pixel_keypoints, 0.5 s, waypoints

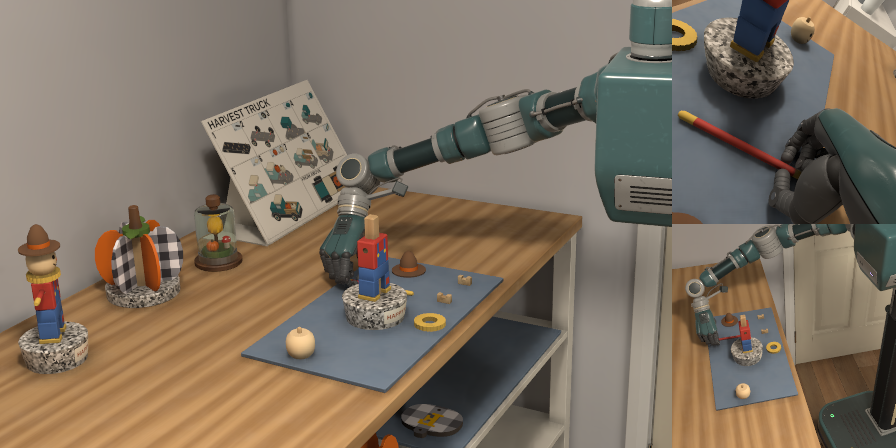R 41 122 1993, 20 94 26, -53 33 -78, 1, tips 18 35 107, 19 57 108, 6 44 74, -10 40 66, -21 39 60. Base. Camera 816, -5 -94 -35

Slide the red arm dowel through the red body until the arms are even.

R508506500522591499518596501t502517489i503482488m500500497r500500497l501500497 B499501500
